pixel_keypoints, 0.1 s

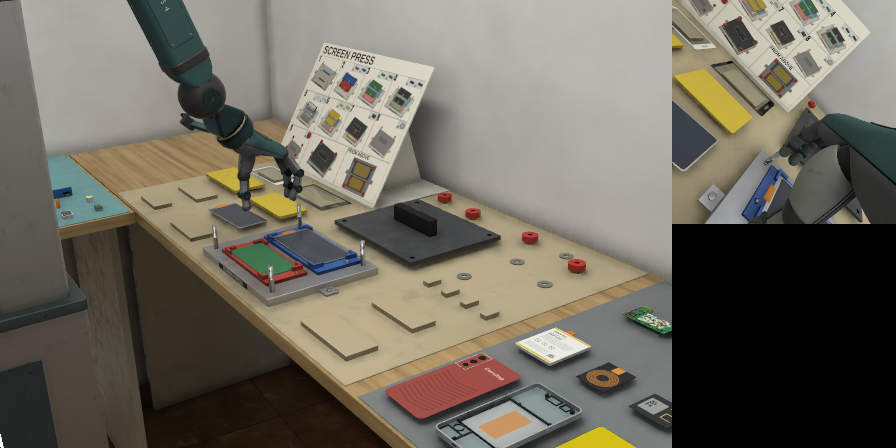R -120 -47 1457, 5 93 37, 82 -25 52, 72, tips 15 3 125, 21 90 125, 4 90 126. Base. Camera 568, -3 -93 -36

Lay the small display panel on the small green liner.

R427361500409469499455450501t500500499i500500500m500500500 B549500499
